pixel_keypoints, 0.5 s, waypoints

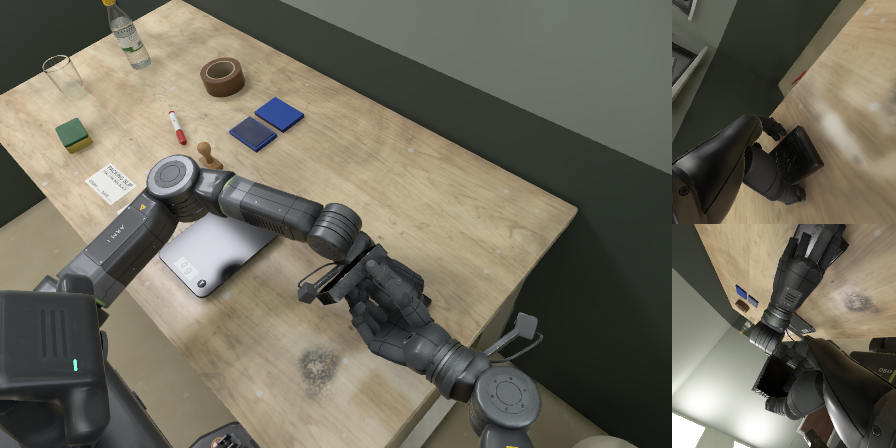R 37 67 605, -65 -76 -4, -29 20 93, 37, tips 18 13 126, 22 88 125, 5 43 114, -11 45 115, -20 38 94. L 118 155 842, 28 40 87, -72 -52 46, 83, tips 15 3 124, 24 -96 125, 7 -95 125, -10 -40 66, -21 -40 59. Camera 799, -11 -58 -81

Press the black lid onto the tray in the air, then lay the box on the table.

R586674501533571513522576490t500505499i500496500m500500500r500500501l500501500 L551598501546604496581647505t500491500i500510500m499509500r500501498l500500499
